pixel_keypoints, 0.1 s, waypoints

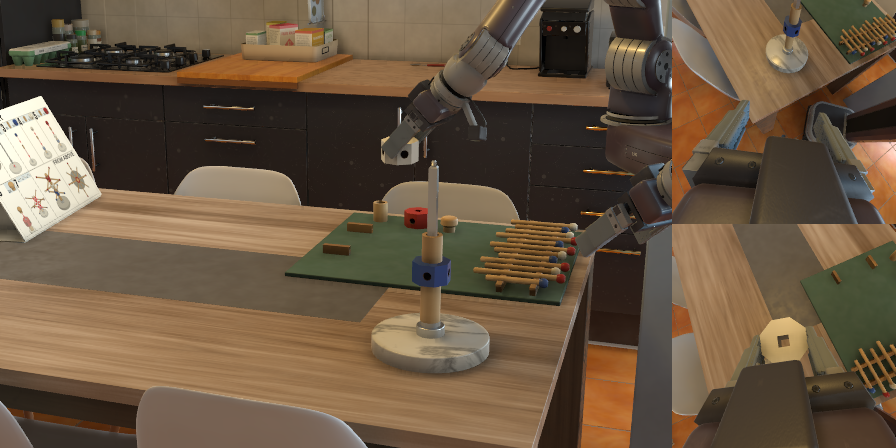R 113 -138 1760, -55 59 59, 55 -27 79, 59. L 368 17 1344, -40 47 79, 84 -15 52, 94. Base. Camera 1445, -1 -96 -29

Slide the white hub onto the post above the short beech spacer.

R631277460575358454589347454 L835452500804508500744529500 B500500500
